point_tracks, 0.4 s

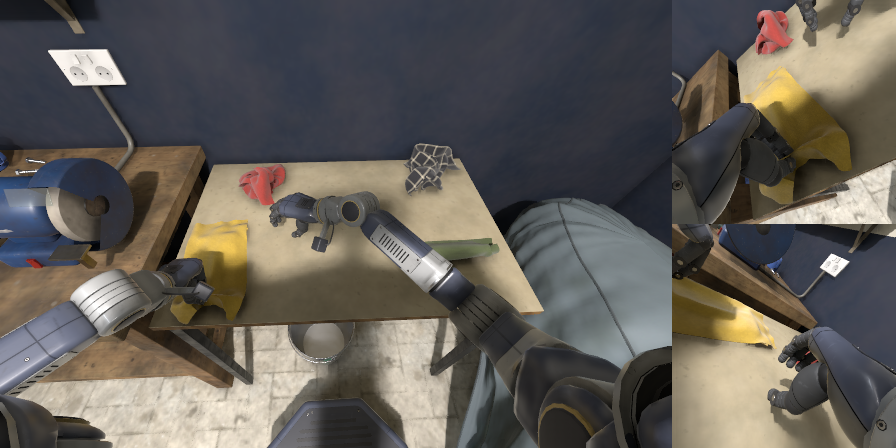R -131 10 698, -38 45 81, -83 -56 -7, 40, tips 15 19 125, 21 74 125, 4 74 125, -12 75 122, -28 77 109. L -297 153 599, 1 65 76, 6 76 -65, 0, tips 14 -30 124, 18 -45 123, 3 -46 125, -13 -47 121, -27 -49 109. Base. Head -3 50. Camera 1403, 0 -64 -77
0: (297.0, 203.0, 0.601)
1: (294.5, 233.1, 0.700)
2: (275.1, 220.3, 0.696)
3: (0.015, 0.019, 0.125)
4: (0.021, 0.074, 0.125)
5: (0.004, 0.074, 0.125)
6: (-0.012, 0.075, 0.122)
7: (-0.028, 0.077, 0.109)
10: (178.2, 262.9, 0.508)
11: (201.3, 295.7, 0.593)
12: (203.6, 287.3, 0.606)
13: (0.014, -0.030, 0.124)
14: (0.018, -0.045, 0.123)
15: (0.003, -0.046, 0.125)
16: (-0.013, -0.047, 0.121)
17: (-0.027, -0.049, 0.109)
base: (0.000, 0.000, 0.000)
head: (-0.054, 0.872)

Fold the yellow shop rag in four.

0: (297.1, 203.0, 0.601)
1: (294.6, 233.0, 0.700)
2: (275.2, 220.2, 0.696)
3: (0.015, 0.019, 0.124)
7: (-0.027, 0.077, 0.109)
10: (165.4, 230.2, 0.471)
11: (192.0, 270.2, 0.556)
12: (194.7, 262.0, 0.568)
13: (0.017, -0.050, 0.118)
14: (0.019, -0.036, 0.120)
15: (0.004, -0.041, 0.123)
17: (-0.027, -0.050, 0.109)
